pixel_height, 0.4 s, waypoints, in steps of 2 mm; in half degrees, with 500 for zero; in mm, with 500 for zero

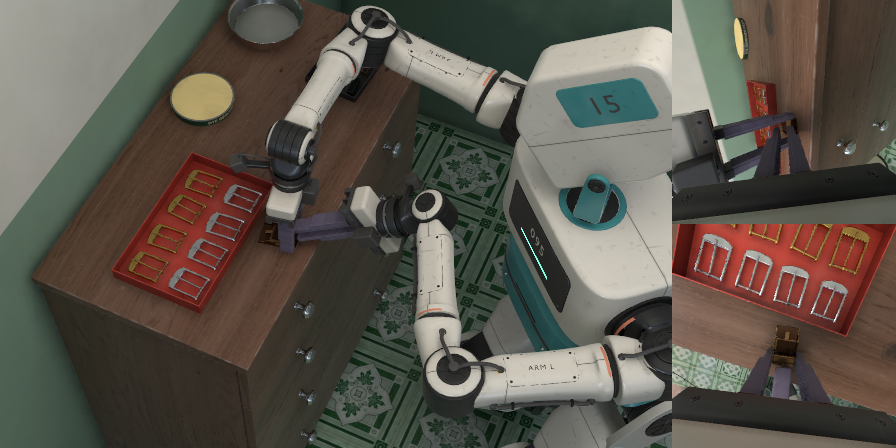R -70 1628 1083, -2 100 0, 24 0 97, 40. L -51 1608 1079, -84 50 21, 49 86 -12, 12. Camera 2495, 0 83 56, 100 -1 0

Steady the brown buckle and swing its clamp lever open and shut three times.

R291236430499499497461 L308232440500500500500
